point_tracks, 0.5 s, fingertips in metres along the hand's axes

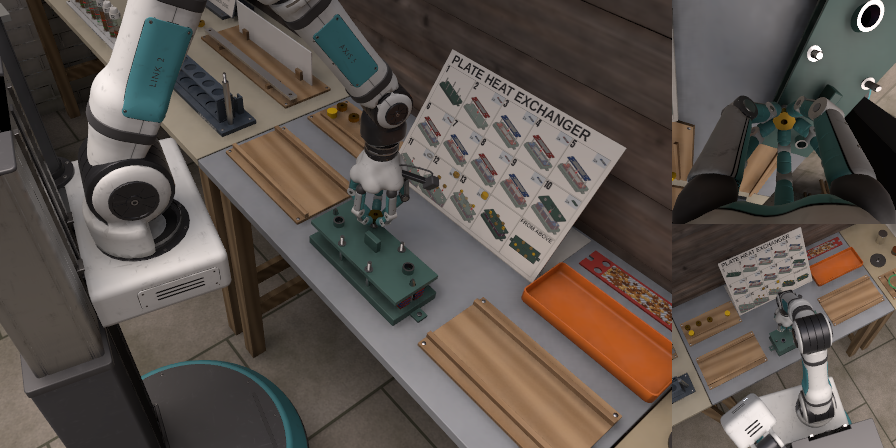R 76 -21 1128, -2 70 71, -99 9 -12, 22, tips 0 -19 146, 18 -6 147, 12 15 146, -10 15 147, -18 -6 146. Base. Camera 886, 2 -70 -71
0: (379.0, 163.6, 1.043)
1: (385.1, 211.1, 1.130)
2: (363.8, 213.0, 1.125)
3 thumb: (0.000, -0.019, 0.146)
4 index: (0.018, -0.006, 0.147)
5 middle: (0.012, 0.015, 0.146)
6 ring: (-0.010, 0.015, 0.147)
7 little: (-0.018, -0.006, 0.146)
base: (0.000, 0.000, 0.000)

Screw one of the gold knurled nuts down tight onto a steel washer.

0: (378.5, 168.4, 1.051)
1: (380.8, 215.5, 1.138)
2: (367.3, 216.7, 1.135)
3 thumb: (0.000, -0.011, 0.142)
4 index: (0.005, -0.001, 0.140)
5 middle: (0.005, 0.005, 0.140)
6 ring: (-0.004, 0.004, 0.141)
7 little: (-0.007, -0.001, 0.140)
